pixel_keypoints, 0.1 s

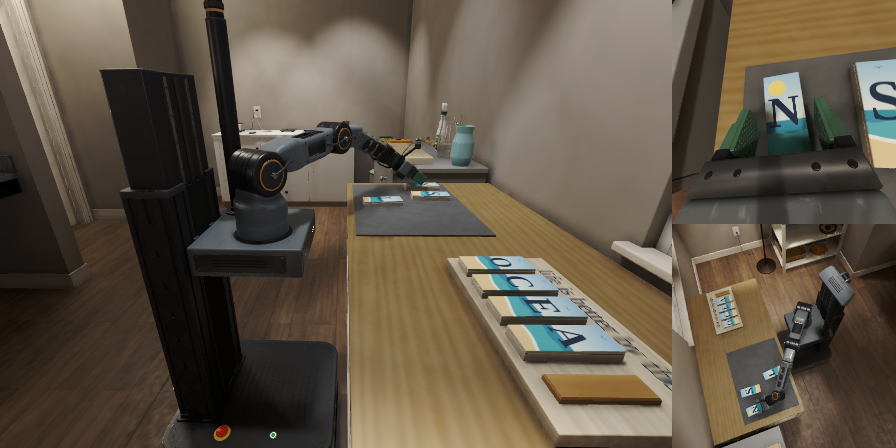R 348 -194 1330, 83 51 24, 4 37 -93, 68. Base. Camera 1183, -1 -93 -38

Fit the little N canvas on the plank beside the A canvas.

R559411505 B500500500
